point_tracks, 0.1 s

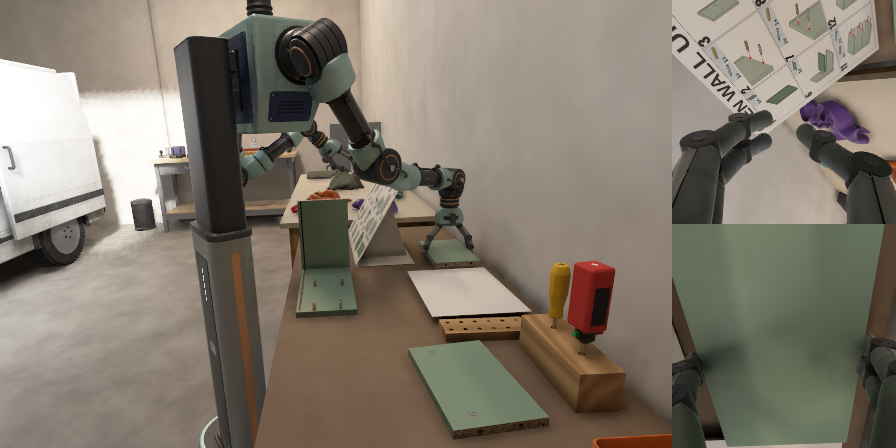R 366 87 1275, 5 97 25, 100 -5 1, 126, tips 0 -78 143, 12 70 146, -12 70 146. L 54 -220 1513, 70 55 46, -70 37 62, 21, tips 0 20 145, 12 -18 147, -12 -18 147. Base. Camera 458, -4 -97 -25
0: (448.1, 213.8, 1.245)
1: (424.8, 250.7, 1.274)
2: (469.3, 248.4, 1.276)
3: (0.000, -0.078, 0.143)
4: (0.012, 0.070, 0.146)
5: (-0.012, 0.070, 0.146)
10: (327.0, 146.5, 1.457)
11: (345.1, 168.7, 1.526)
12: (352.7, 163.8, 1.500)
13: (0.000, 0.020, 0.145)
14: (0.012, -0.018, 0.147)
15: (-0.012, -0.018, 0.147)
base: (0.000, 0.000, 0.000)

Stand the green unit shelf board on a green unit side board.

0: (449.2, 205.0, 1.227)
1: (427.8, 242.7, 1.258)
2: (469.8, 239.9, 1.259)
3: (0.000, -0.037, 0.151)
4: (0.012, 0.039, 0.150)
5: (-0.012, 0.038, 0.150)
10: (326.9, 146.5, 1.457)
11: (344.9, 168.7, 1.526)
12: (352.7, 163.8, 1.500)
14: (0.012, -0.019, 0.147)
15: (-0.012, -0.019, 0.147)
